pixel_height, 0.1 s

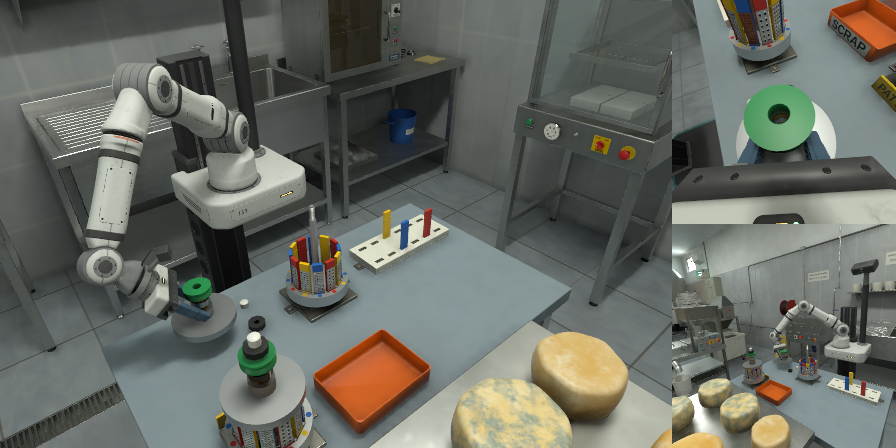R -313 692 758, 68 70 22, 31 0 -95, 43. Base. Camera 777, -2 54 84, 100 4 0

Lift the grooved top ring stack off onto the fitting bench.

R199318057500500500490 B500500500
